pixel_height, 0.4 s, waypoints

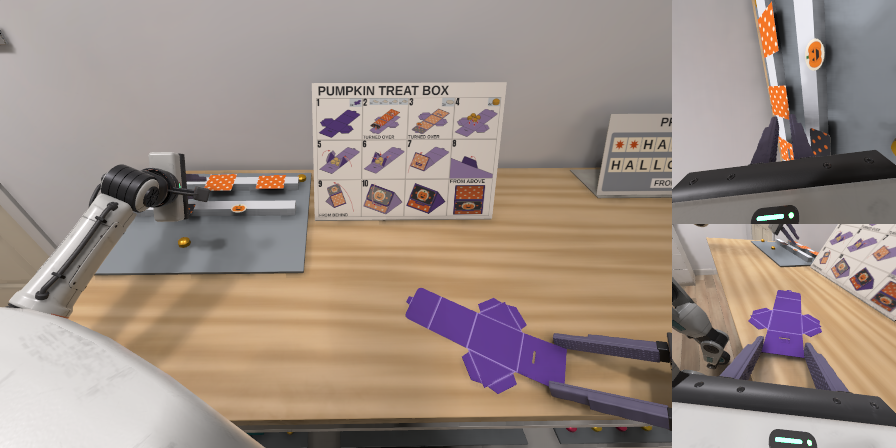R 345 481 201, -73 53 43, 51 0 86, 75. L -325 441 606, -1 57 82, 1 82 -57, 20. Base. Head 31 43. Camera 499, 0 68 73, 100 0 0

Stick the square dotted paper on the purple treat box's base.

R561364018500500500495 L205186033500500500500 B500500500 E500500
